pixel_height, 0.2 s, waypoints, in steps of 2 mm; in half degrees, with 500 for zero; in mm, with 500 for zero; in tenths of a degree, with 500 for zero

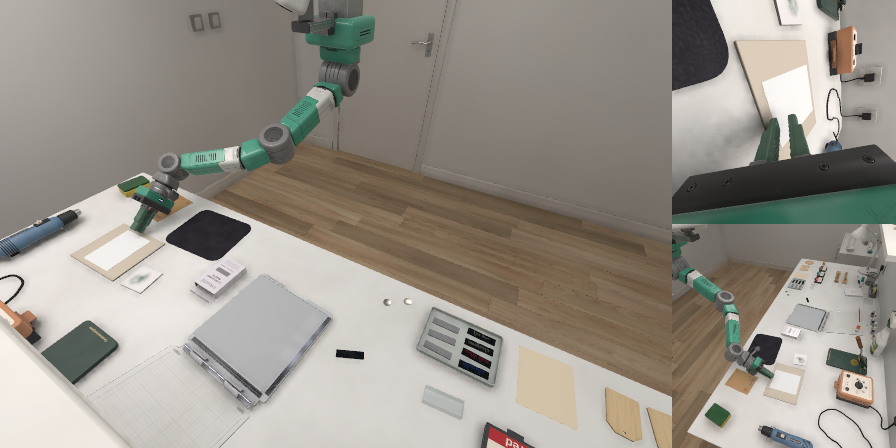R -608 641 742, -40 56 -73, -26 -83 -49, 14. Base. Camera 1422, 1 64 77, 100 -2 0

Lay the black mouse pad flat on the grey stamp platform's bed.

R142220397506500497500 B500500500
